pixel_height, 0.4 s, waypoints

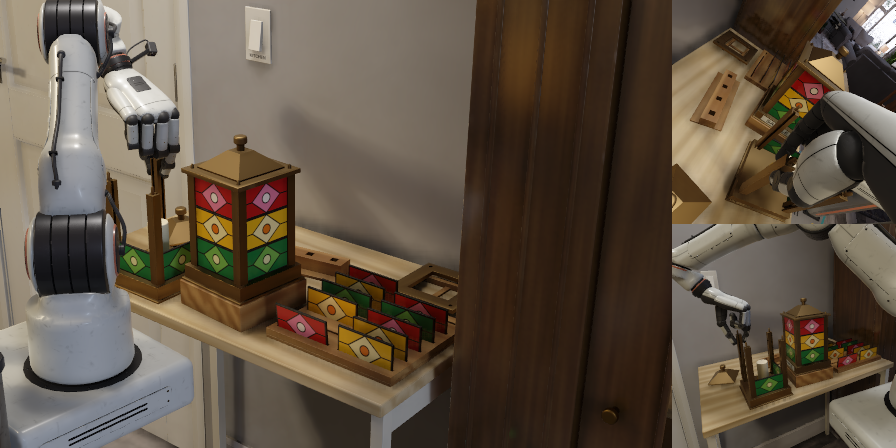R -336 650 1878, 3 100 -3, 72 -4 -70, 3, tips 19 50 176, 23 83 177, 10 64 89, -14 61 79, -31 59 72. Base. Camera 850, 1 38 93, 100 -1 0

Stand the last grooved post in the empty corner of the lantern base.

R157172188500500500497t502514496i502487496m500500500r500500500l501500500 B500500500
